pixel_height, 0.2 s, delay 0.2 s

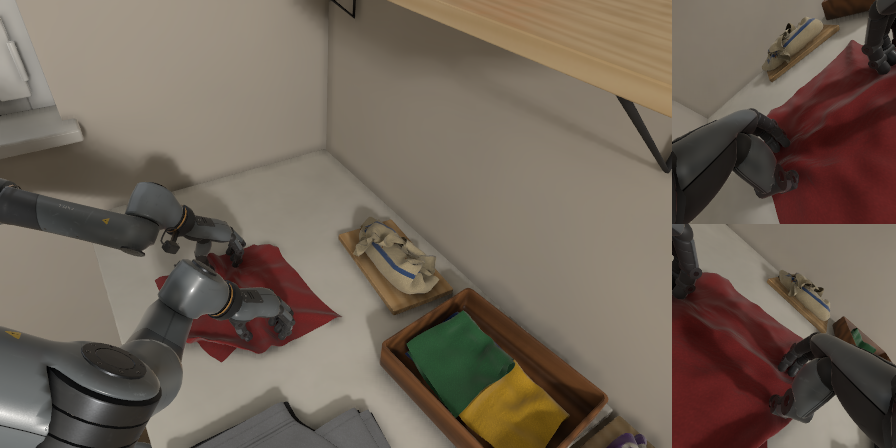R -124 724 549, 1 100 0, 86 -1 51, 38, tips 17 22 123, 26 75 124, 6 78 124, -15 77 121. L -233 724 723, 1 100 0, -86 0 -52, 38, tips 17 -22 123, 26 -76 124, 6 -79 124, -15 -77 121. Camera 740, 2 64 77, 100 -3 0

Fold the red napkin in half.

R261329012500500498478t501514498i500491499m500491500r501491500 L221264012500500500478t501488498i500510499m500509499r501509500
